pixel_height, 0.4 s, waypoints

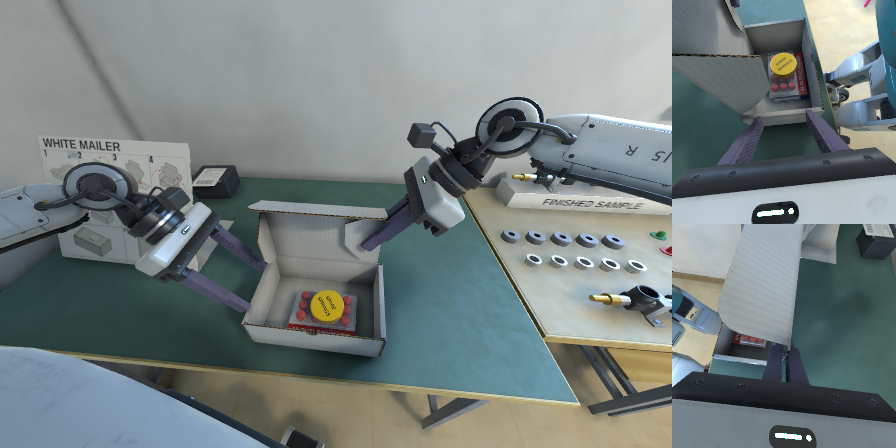R 63 310 296, -57 82 7, 11 0 99, 7. L -165 377 245, 58 81 -6, -8 -2 -100, 80. Base. Head 20 42. Camera 462, 0 67 74, 100 0 0

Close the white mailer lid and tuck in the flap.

R367240151500502500521 L251285077502500502501 B500500500
